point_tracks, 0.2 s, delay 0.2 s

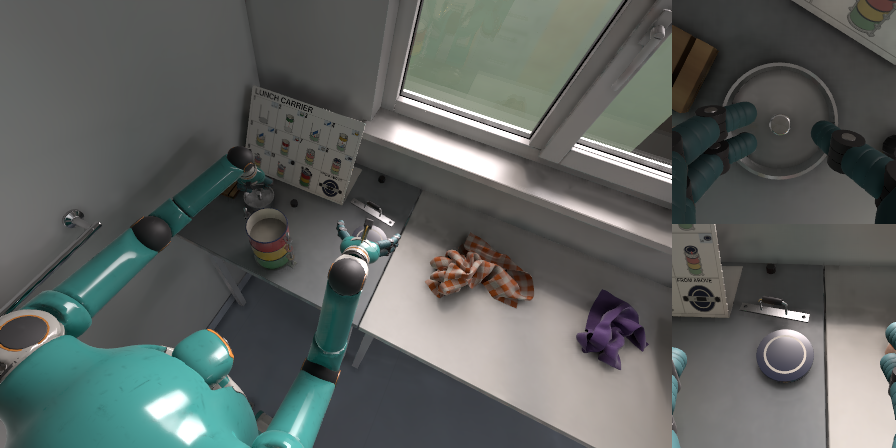R 82 23 860, 26 -34 91, 94 30 -16, 126, tips 0 -75 145, 12 74 146, -12 74 147. L -272 -128 1156, -3 22 98, 100 -3 4, 36, tips 0 27 145, 12 -26 147, -12 -26 147. Base. Camera 997, 4 -53 -85
0: (357.7, 251.3, 0.751)
1: (340.0, 223.3, 0.871)
2: (394.6, 240.6, 0.848)
3: (0.000, -0.075, 0.145)
4: (0.012, 0.074, 0.146)
5: (-0.012, 0.074, 0.147)
10: (248.4, 173.3, 1.039)
11: (264.2, 185.7, 1.157)
12: (247.9, 186.1, 1.155)
13: (0.000, 0.027, 0.145)
14: (0.012, -0.026, 0.147)
15: (-0.012, -0.026, 0.147)
base: (0.000, 0.000, 0.000)

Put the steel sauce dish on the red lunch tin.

0: (357.6, 251.3, 0.751)
1: (339.9, 223.3, 0.871)
2: (394.6, 240.6, 0.848)
10: (249.8, 179.6, 1.065)
11: (265.1, 191.1, 1.183)
12: (249.0, 191.5, 1.181)
14: (0.012, -0.027, 0.147)
